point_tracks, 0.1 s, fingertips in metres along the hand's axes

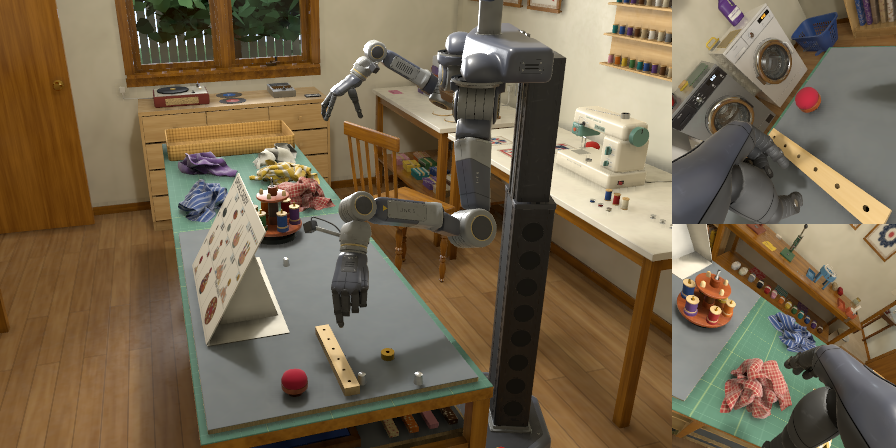R 24 -363 2178, 2 92 39, -98 9 -17, 96, tips 15 -12 123, 21 106 124, 4 106 125, -13 107 122, -28 104 102. L 15 199 1405, 1 92 40, 17 -40 90, 18, tips 15 -24 125, 15 -70 126, 6 -43 74, -10 -40 66, -21 -39 59. Base. Camera 841, -2 -92 -39
0: (341.8, 79.1, 2.131)
1: (359.0, 113.9, 2.188)
2: (325.3, 116.1, 2.168)
3 thumb: (0.015, -0.012, 0.123)
4 index: (0.021, 0.106, 0.124)
5 middle: (0.004, 0.106, 0.125)
6 ring: (-0.013, 0.107, 0.122)
7 little: (-0.028, 0.104, 0.102)
10: (341.6, 265.4, 1.357)
11: (343.3, 310.1, 1.422)
12: (340.6, 319.3, 1.388)
13 thumb: (0.015, -0.024, 0.125)
14 index: (0.015, -0.070, 0.126)
15 middle: (0.006, -0.043, 0.074)
16 ring: (-0.010, -0.040, 0.066)
17 little: (-0.021, -0.039, 0.059)
base: (0.000, 0.000, 0.000)

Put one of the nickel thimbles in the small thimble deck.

0: (341.8, 79.1, 2.131)
1: (359.1, 114.0, 2.188)
2: (325.3, 116.1, 2.168)
10: (351.4, 286.7, 1.310)
11: (350.8, 331.9, 1.375)
12: (352.2, 342.0, 1.340)
15 middle: (0.006, -0.043, 0.073)
16 ring: (-0.010, -0.041, 0.065)
